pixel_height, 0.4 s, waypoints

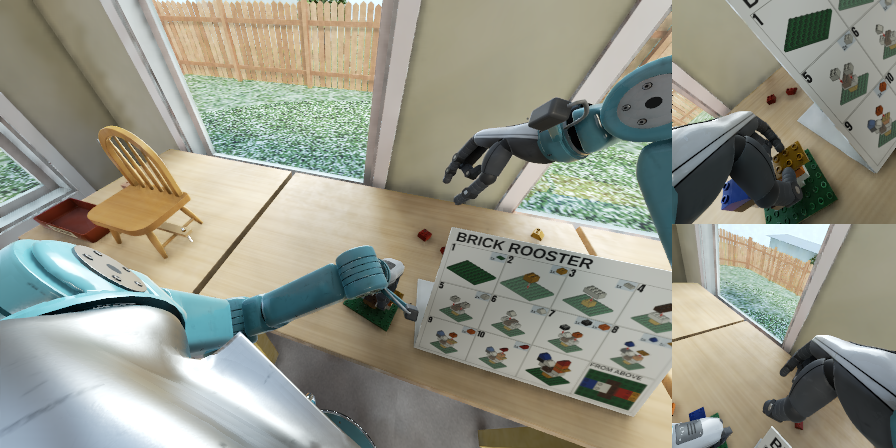R 211 239 323, -37 93 1, 2 0 100, 27, tips 15 18 125, 16 75 126, 6 43 74. L 128 501 249, 12 99 -12, -51 -4 -86, 16, tips 15 -24 107, 17 -66 108, 6 -45 62. Base. Head 36 46. Camera 585, 0 72 69, 100 0 0

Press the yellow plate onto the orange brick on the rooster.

R454186345500502500501t500500500m500500499 L387294078500500501486t499494497i502511495m500500500 B500500500
